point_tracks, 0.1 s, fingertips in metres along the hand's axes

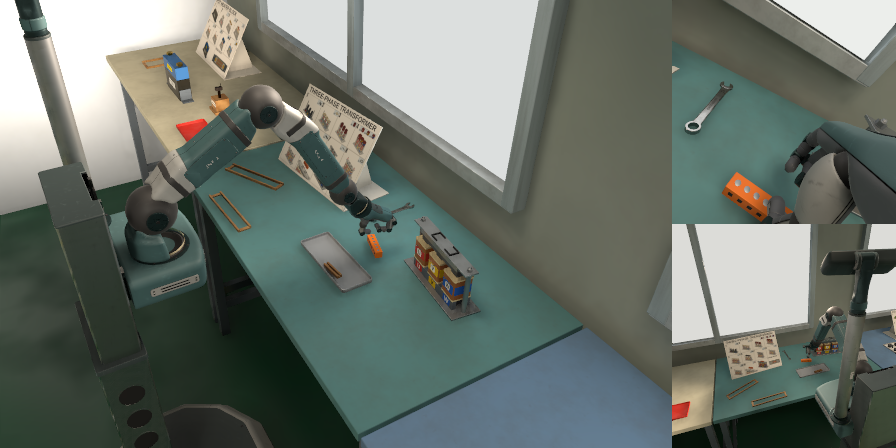R 119 28 1802, -4 69 73, 97 -14 18, 19, tips 17 23 106, 17 71 108, 7 43 74. Base. Camera 1994, -1 -81 -59
0: (378.9, 203.8, 1.715)
1: (368.8, 233.5, 1.799)
2: (381.7, 231.7, 1.806)
3 thumb: (0.017, 0.023, 0.106)
4 index: (0.017, 0.071, 0.108)
5 middle: (0.007, 0.043, 0.074)
base: (0.000, 0.000, 0.000)

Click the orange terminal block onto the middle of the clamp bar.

0: (376.9, 206.2, 1.727)
1: (366.9, 235.6, 1.811)
2: (379.7, 233.7, 1.818)
